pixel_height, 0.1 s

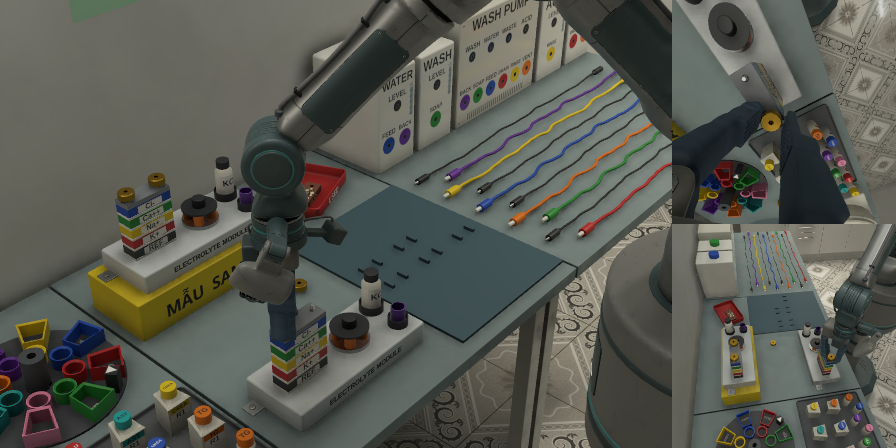R -86 795 964, -1 100 -6, 4 -6 -100, 28. Base. Camera 943, -1 55 84, 100 2 0

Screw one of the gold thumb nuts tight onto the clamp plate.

R281327148500500500499 B500500500
